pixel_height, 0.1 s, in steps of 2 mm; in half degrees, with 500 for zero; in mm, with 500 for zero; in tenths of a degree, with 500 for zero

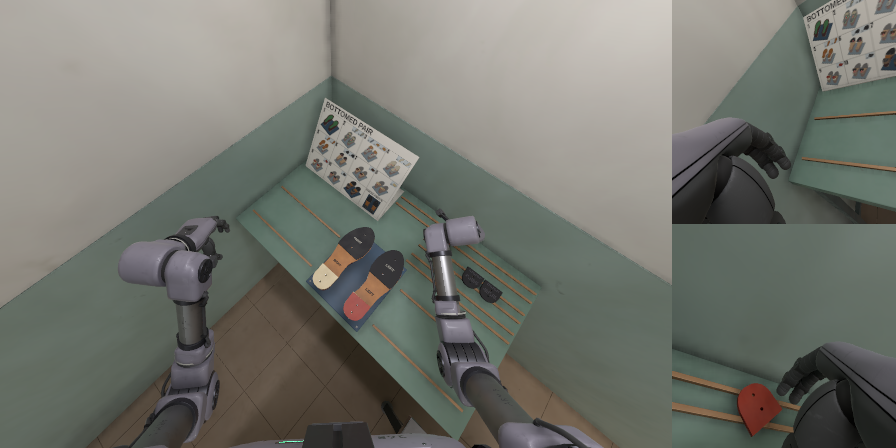R 420 745 274, -1 100 0, 90 1 44, 56, tips 15 11 125, 24 83 125, 5 83 125, -11 40 66, -27 38 60. L -320 594 199, 0 100 0, 4 0 -100, 63, tips 15 -7 124, 24 -86 125, 5 -86 125, -11 -40 66, -27 -38 59. Base. Camera 1652, 0 92 39, 100 0 0

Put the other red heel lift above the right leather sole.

R456235436500531499501t500499500i500500500m500501500r500500501l500500501 L220241529500500500501t500500500i500500500m500500500r500500500l500500500
